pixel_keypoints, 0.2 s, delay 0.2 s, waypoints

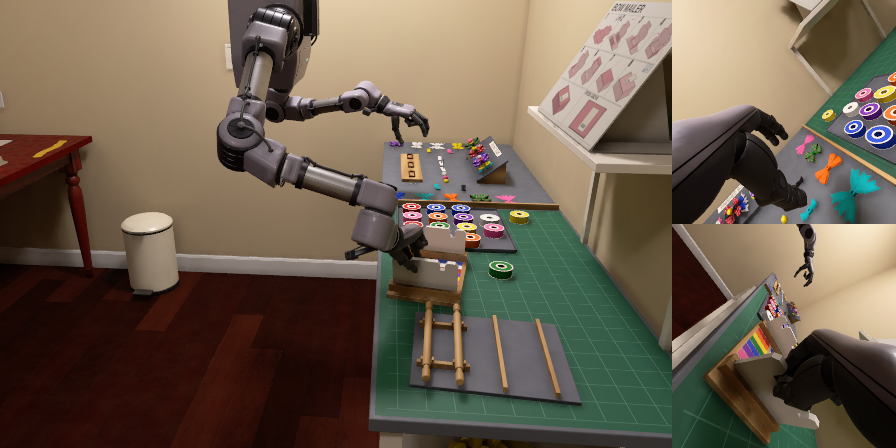R 179 95 1309, 51 72 46, 18 -62 77, 2, tips 15 39 124, 21 57 125, 5 56 125, -12 43 56, -28 40 51. L 263 -299 1945, 42 85 31, -85 25 46, 73, tips 15 -3 125, 24 -90 126, 5 -91 125, -11 -40 66, -27 -38 59. Base. Camera 670, 0 -93 -38

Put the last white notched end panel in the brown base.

R552505500576564502577557498t505538479i498479490m500478487r500500500l500500500 L562321500564374499587363501t500500500i500500500m500500500r500500499l500500500 B500500500
